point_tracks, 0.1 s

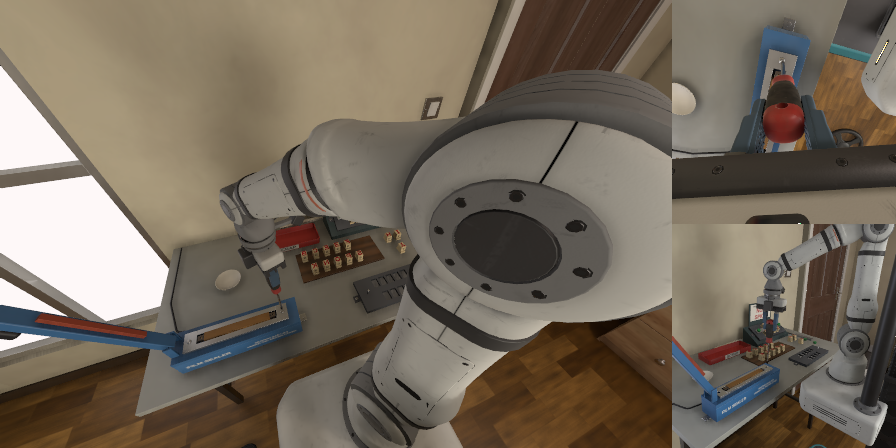R -156 124 539, -1 74 68, 62 53 -57, 31. Base. Camera 724, 0 -74 -67
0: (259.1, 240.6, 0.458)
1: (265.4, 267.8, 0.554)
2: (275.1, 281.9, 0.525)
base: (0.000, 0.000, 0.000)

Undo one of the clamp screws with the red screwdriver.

0: (259.5, 243.7, 0.462)
1: (269.8, 273.6, 0.551)
2: (270.7, 280.3, 0.537)
